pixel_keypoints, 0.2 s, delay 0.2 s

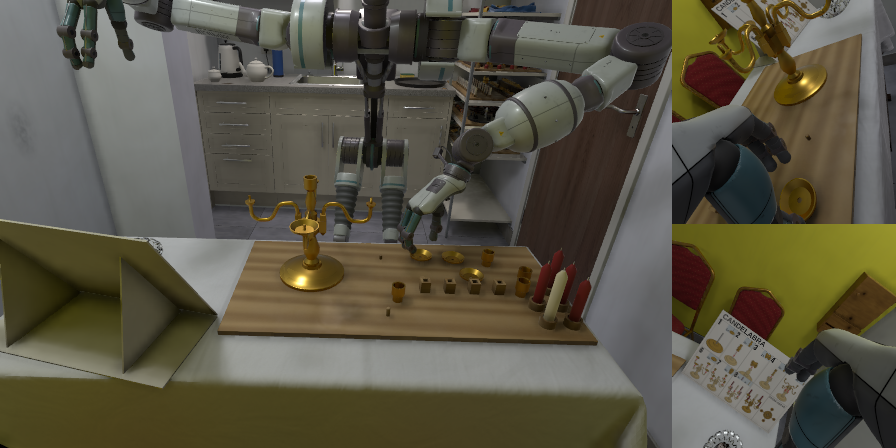R -470 -347 834, -1 89 46, -16 45 -88, 119, tips 21 -14 152, 30 130 154, 6 130 155. L 216 38 1019, -1 89 46, 80 -26 53, 66, tips 21 -15 153, 34 -101 154, 9 -102 155. Base. Camera 565, 1 -89 -46

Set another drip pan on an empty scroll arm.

R257150500i500500500m500500500 L589474513592532508574544517t500493500i500508500m500508500 B500500500
